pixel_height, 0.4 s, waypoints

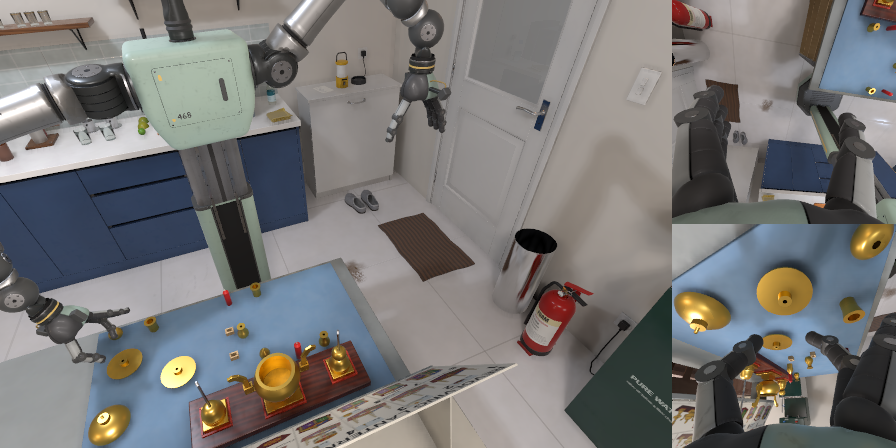R -620 788 501, 44 90 1, -5 1 100, 49, tips 0 -34 145, 23 103 129, 0 33 146, -23 98 133. L 193 388 866, 0 100 0, -89 0 -45, 126, tips 0 76 145, 23 -74 147, 0 -74 147, -23 -74 147. Base. Camera 906, -2 63 78, 100 3 0

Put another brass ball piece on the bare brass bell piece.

R106335097500441501501t500500500i500499500m500501500r500505495 L413129517 B500500500
